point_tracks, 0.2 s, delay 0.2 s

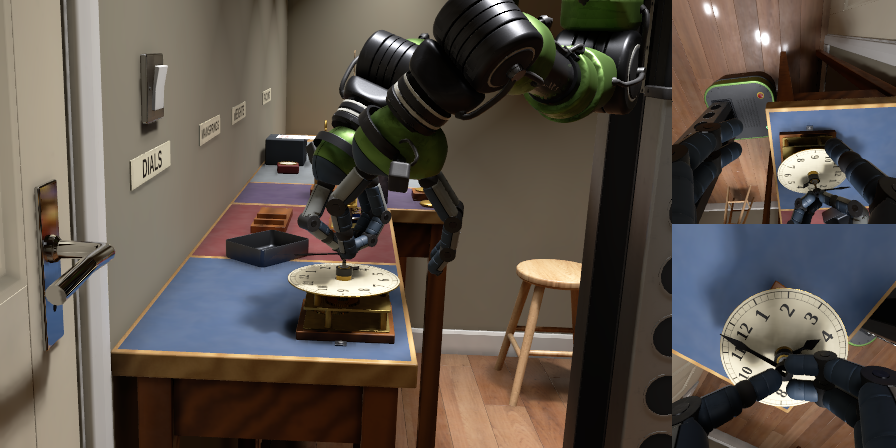R 10 33 980, -3 97 23, 80 -12 59, 2, tips 0 -10 129, 12 9 131, -12 8 131. L 59 27 811, -2 89 46, -98 -10 14, 74, tips 0 46 146, 12 -45 147, -12 -46 146. Base. Camera 349, 3 -97 -23
0: (345.8, 153.8, 0.952)
1: (335.8, 251.2, 0.973)
2: (349.9, 248.7, 0.987)
3: (0.000, -0.010, 0.129)
4: (0.012, 0.009, 0.131)
5: (-0.012, 0.008, 0.131)
10: (399.3, 139.3, 0.756)
11: (346.8, 244.1, 0.818)
12: (438.2, 253.8, 0.804)
13: (0.000, 0.046, 0.146)
14: (0.012, -0.045, 0.147)
15: (-0.012, -0.046, 0.146)
base: (0.000, 0.000, 0.000)

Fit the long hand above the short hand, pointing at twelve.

0: (351.7, 153.7, 0.954)
1: (337.2, 250.6, 0.973)
2: (350.4, 249.3, 0.985)
3: (0.000, -0.007, 0.126)
4: (0.012, 0.006, 0.129)
5: (-0.012, 0.006, 0.129)
10: (399.3, 139.4, 0.756)
11: (347.0, 244.2, 0.818)
12: (437.9, 253.9, 0.804)
14: (0.012, -0.044, 0.147)
15: (-0.012, -0.045, 0.146)
